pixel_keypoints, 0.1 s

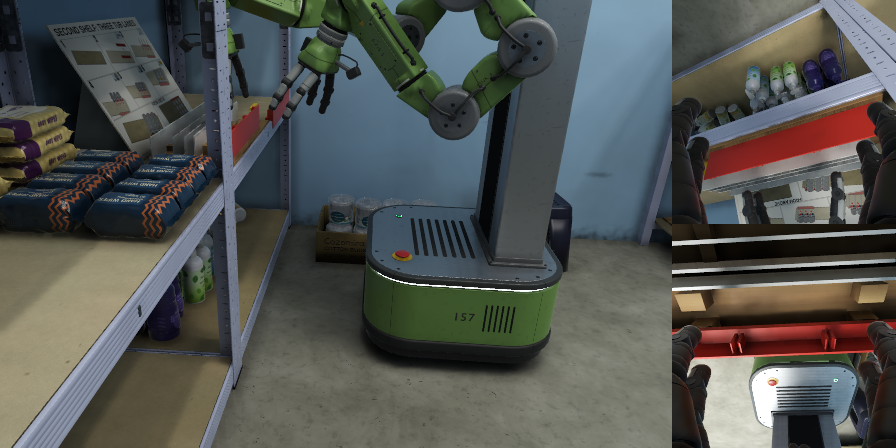R -239 -282 1230, 11 92 38, 8 -39 92, 126, tips 18 -74 147, 18 74 147, -18 74 146, -18 -74 147. L -78 -252 1173, -43 78 46, -46 25 -85, 126, tips 18 74 147, 18 -74 147, -18 -74 147, -18 74 147. Base. Camera 817, 3 -92 -39

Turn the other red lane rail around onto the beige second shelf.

R384231499385323499400306499t500500500i500500500m500500500r500500500 L486247500i500500500m500501500r500501500 B500500500
